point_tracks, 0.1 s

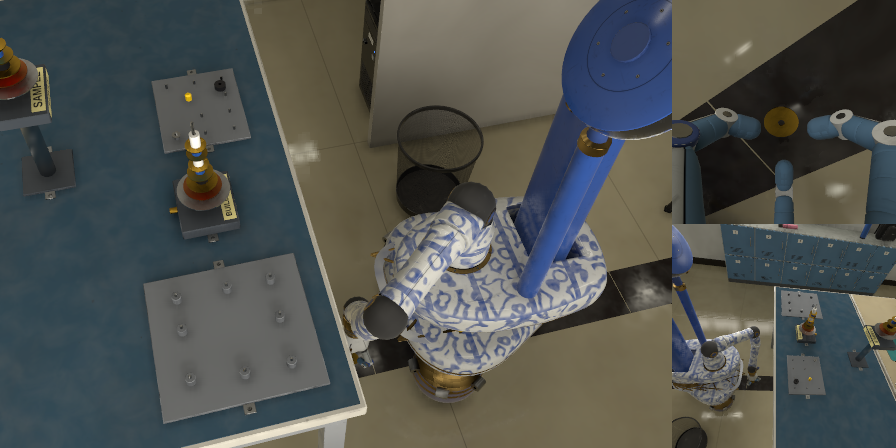R 45 367 2192, -4 57 82, -69 -61 39, 47, tips 0 -31 133, 27 16 133, -27 16 133. Base. Camera 2028, 3 -58 -82
0: (353.5, 333.4, 2.094)
1: (359.3, 361.0, 2.179)
2: (342.7, 345.0, 2.205)
3: (0.000, -0.031, 0.133)
4: (0.027, 0.016, 0.133)
5: (-0.027, 0.016, 0.133)
base: (0.000, 0.000, 0.000)

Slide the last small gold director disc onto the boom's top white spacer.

0: (353.8, 337.2, 2.108)
1: (359.5, 364.5, 2.193)
2: (343.1, 348.6, 2.219)
3: (0.000, -0.032, 0.133)
